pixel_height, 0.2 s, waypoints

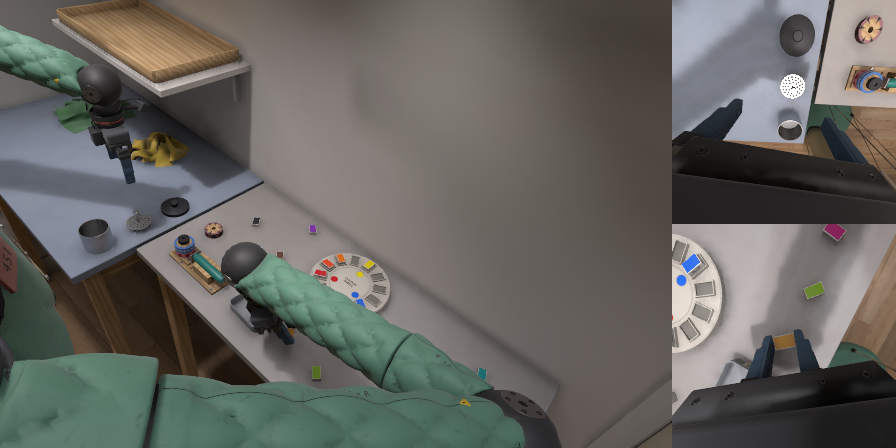R -15 797 533, 42 91 -4, -9 0 -100, 29. L -462 669 894, 0 100 0, 62 0 -79, 110. Camera 853, 7 67 74, 99 -10 0

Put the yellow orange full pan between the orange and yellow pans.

R300312076500503500490 L120165184
